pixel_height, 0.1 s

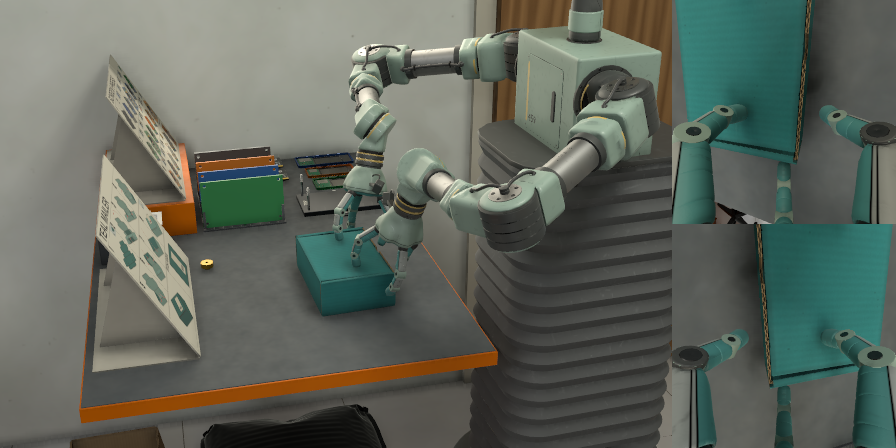R 23 820 1790, -18 94 -30, -95 -9 30, 91, tips 0 -53 147, 47 27 147, -46 27 147. L 70 820 1613, -31 94 17, 68 9 72, 91, tips 0 53 147, 47 -27 147, -46 -27 147. Base. Camera 887, -1 40 91, 100 3 0

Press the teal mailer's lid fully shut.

R357235064500500500499t500500500i499499500m500500500 L382272064500500500499t500500500i499500500m500500500 B500500500
